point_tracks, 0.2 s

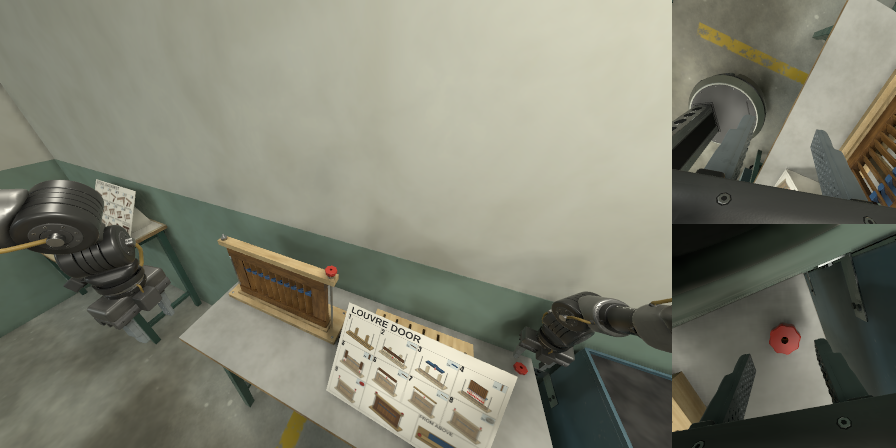R 619 435 718, 4 79 61, 83 31 -46, 56. L -392 216 487, 0 83 56, 23 -55 80, 54. Base. Camera 836, 0 -83 -56
0: (548.3, 341.0, 0.645)
1: (513.9, 351.8, 0.736)
2: (543.2, 365.8, 0.700)
10: (125.8, 285.3, 0.420)
11: (168.7, 307.7, 0.517)
12: (138.9, 338.5, 0.458)
base: (0.000, 0.000, 0.000)

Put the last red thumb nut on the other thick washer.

0: (547.2, 341.9, 0.648)
1: (513.0, 352.5, 0.739)
2: (542.2, 366.5, 0.704)
10: (125.8, 285.2, 0.420)
11: (168.7, 307.7, 0.517)
12: (139.0, 338.4, 0.458)
